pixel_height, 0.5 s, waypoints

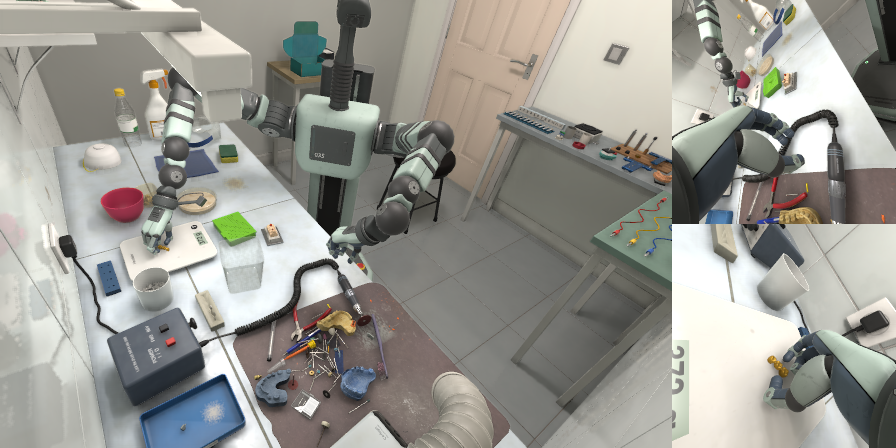R -400 713 713, -3 99 -10, -26 -11 -96, 14, tips 14 21 90, 14 58 91, 6 36 62, -8 34 56. L 88 613 638, 0 100 0, 87 0 -49, 24, tips 12 -21 105, 20 -58 105, 5 -58 105, -8 -34 55. Base. Camera 728, 7 62 78, 99 -11 0

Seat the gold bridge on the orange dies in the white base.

R161249012500501500491t500505500i501492500m500500500r500500500 L343255114500500500501t500500500i500499500m500500500r500500500 B500500500
